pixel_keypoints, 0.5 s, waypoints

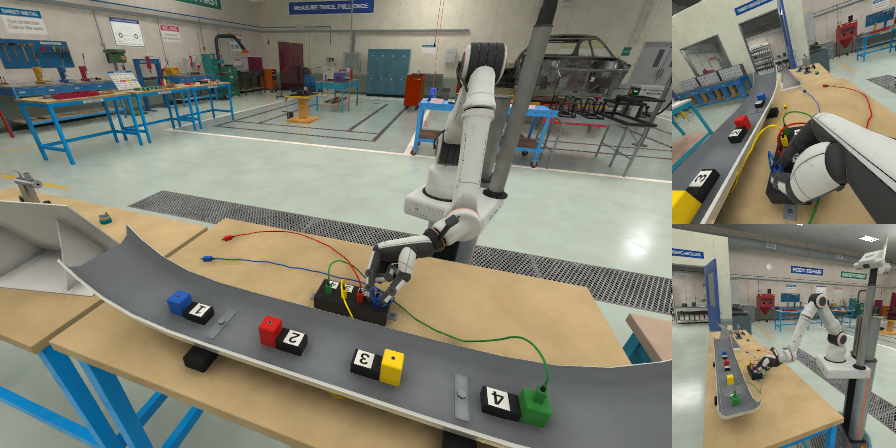R 106 179 758, -38 88 -28, -88 -25 40, 0, tips 25 54 176, 25 82 179, 9 64 89, -14 60 80, -31 59 72. Base. Camera 580, 2 -88 -48

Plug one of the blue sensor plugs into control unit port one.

R556539495545607497538603498t499524491i502474490m500500500r500500500l501500500 B500500500
